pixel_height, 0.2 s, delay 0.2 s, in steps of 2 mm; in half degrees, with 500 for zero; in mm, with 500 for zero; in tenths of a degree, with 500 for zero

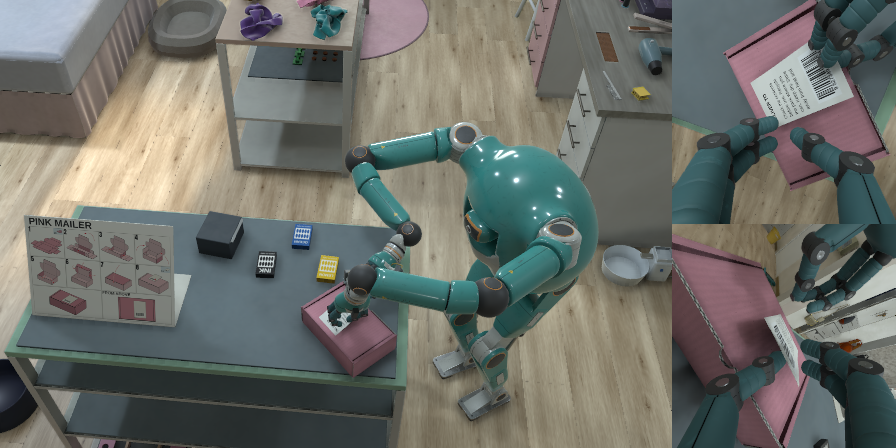R 63 1512 1142, -64 36 -68, -54 -84 7, 14, tips 0 -6 145, 12 25 147, -12 25 146. L 27 1485 1049, -17 96 20, 98 14 16, 11, tips 0 15 145, 12 -14 147, -12 -14 147. Base. Camera 2467, 0 73 68, 100 0 0

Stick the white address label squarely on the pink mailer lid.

R356296477500500500499t500500500i500500500m500500500 L336317479486506490500t500499500i500500500m500501500 B500500500
